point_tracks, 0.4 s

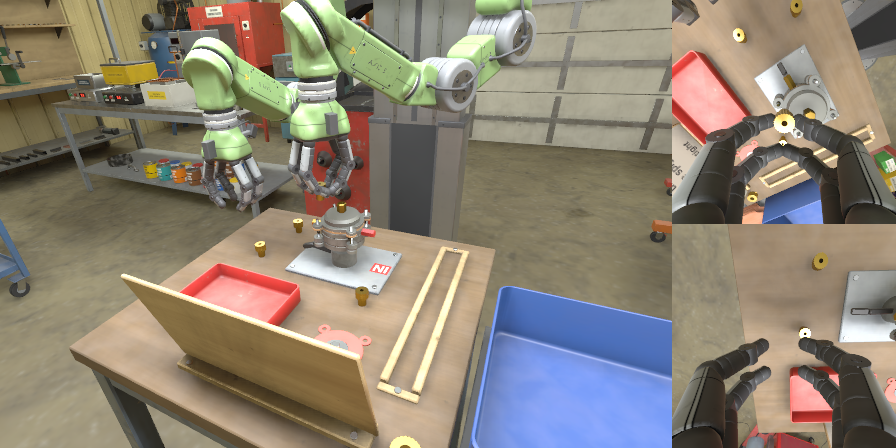R -204 -49 765, 5 88 47, 89 17 -42, 32, tips 18 -24 146, 18 24 147, -18 24 146, -18 -24 146. L -21 -63 656, 5 88 47, 87 -27 42, 16, tips 19 16 146, 18 -16 146, -18 -6 142, -18 5 142. Base. Camera 1251, -5 -88 -47
0: (224.3, 141.4, 0.709)
1: (225.8, 197.3, 0.776)
2: (245.7, 200.9, 0.754)
3: (0.018, -0.024, 0.146)
4: (0.018, 0.024, 0.147)
5: (-0.018, 0.024, 0.146)
6: (-0.018, -0.024, 0.146)
10: (318.3, 117.6, 0.600)
11: (332.1, 184.6, 0.663)
12: (314.3, 189.3, 0.648)
13: (0.019, 0.016, 0.146)
14: (0.018, -0.016, 0.146)
15: (-0.018, -0.006, 0.142)
16: (-0.018, 0.005, 0.142)
base: (0.000, 0.000, 0.000)

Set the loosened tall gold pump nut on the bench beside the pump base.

0: (224.5, 141.3, 0.709)
1: (225.9, 197.2, 0.776)
2: (245.8, 200.8, 0.754)
4: (0.018, 0.025, 0.146)
10: (329.8, 110.4, 0.606)
11: (339.8, 179.7, 0.661)
12: (328.4, 179.3, 0.666)
13: (0.019, 0.001, 0.139)
14: (0.018, 0.006, 0.136)
15: (-0.018, 0.005, 0.137)
16: (-0.018, -0.006, 0.137)
